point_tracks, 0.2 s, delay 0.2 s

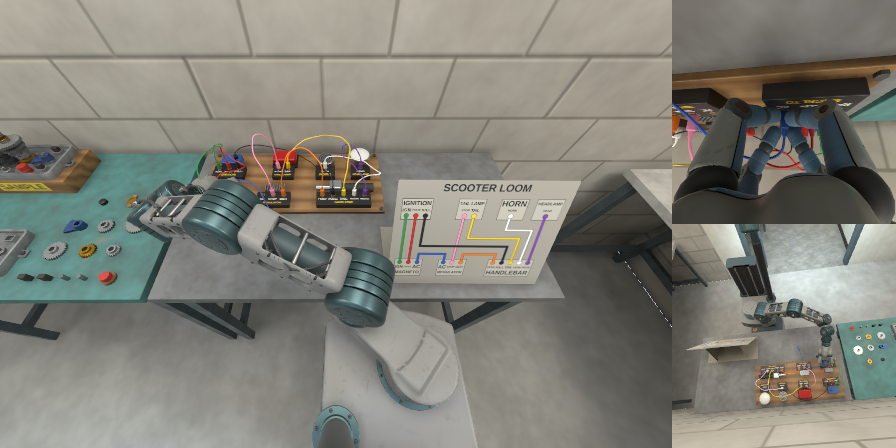R -359 -106 824, 8 -19 98, -64 -76 -10, 18, tips 0 -19 154, 15 0 153, 0 18 154, -18 0 155. Base. Head 2 56. Camera 1535, 0 -56 -83
0: (205.7, 194.1, 0.707)
1: (231.0, 195.6, 0.826)
2: (223.1, 186.8, 0.823)
3: (0.000, -0.019, 0.154)
4: (0.015, 0.000, 0.153)
5: (0.000, 0.018, 0.154)
6: (-0.018, 0.000, 0.155)
base: (0.000, 0.000, 0.000)
head: (0.032, 0.982)

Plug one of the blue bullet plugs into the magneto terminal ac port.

0: (201.6, 191.7, 0.687)
1: (229.9, 195.7, 0.807)
2: (218.3, 182.6, 0.801)
3: (0.000, -0.026, 0.157)
4: (0.026, 0.000, 0.157)
5: (0.000, 0.028, 0.159)
6: (-0.026, 0.000, 0.158)
